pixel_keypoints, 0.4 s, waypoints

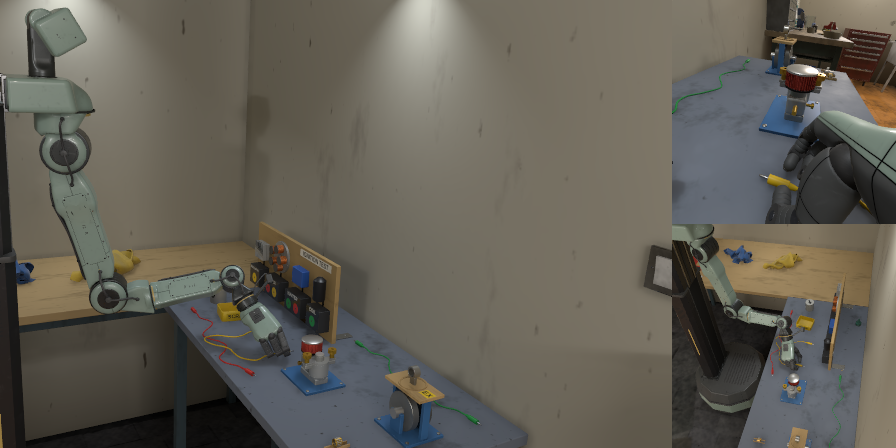R -153 374 1868, 36 84 41, 41 24 -88, 11, tips 22 36 128, 24 78 131, 8 53 89, -13 49 80. Base. Camera 830, 7 -97 -24

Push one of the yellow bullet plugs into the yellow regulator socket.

R431646502446690502450697502t500500500i499500500m500499500r500500499 B500500500
